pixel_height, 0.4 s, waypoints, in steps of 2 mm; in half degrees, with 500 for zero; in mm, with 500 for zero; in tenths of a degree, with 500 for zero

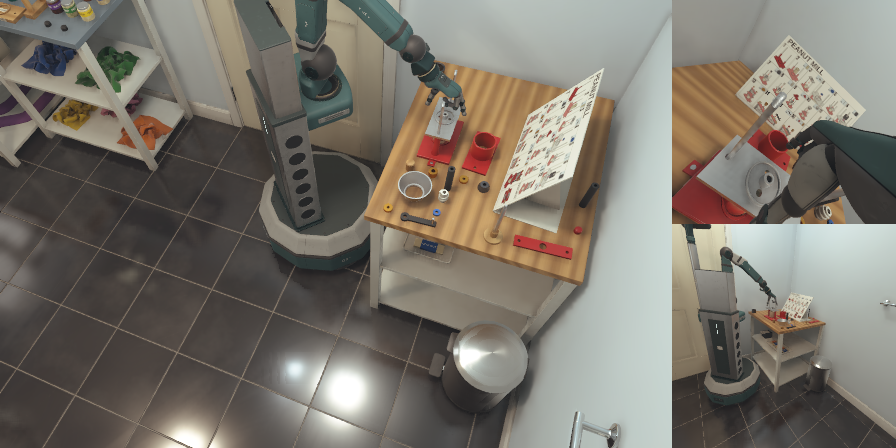R 274 1210 1124, 4 100 1, 89 -3 -45, 71, tips 15 -12 123, 15 105 124, 6 44 75. Base. Camera 2125, -5 86 51, 100 6 0

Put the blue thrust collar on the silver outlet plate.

R447095489499503501496t500507500i500492501m500500500 B500500500
